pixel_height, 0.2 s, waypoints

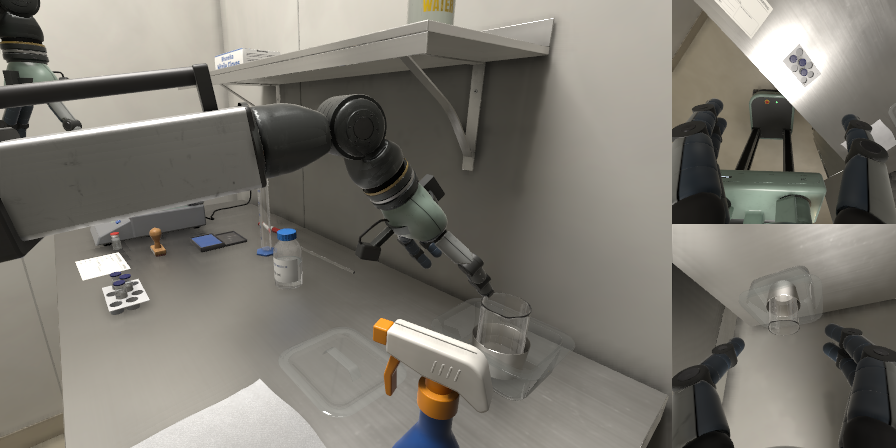R 158 205 439, 59 77 24, -38 0 92, 89, tips 0 -54 145, 12 52 147, -12 53 147. L -521 72 658, 0 100 1, 99 0 -13, 126, tips 0 75 145, 12 -74 147, -12 -74 147. Camera 397, 0 31 95, 100 0 0

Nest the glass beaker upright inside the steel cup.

R449267194500500500499t500500500i500500500m500501500 L049150325500500500500
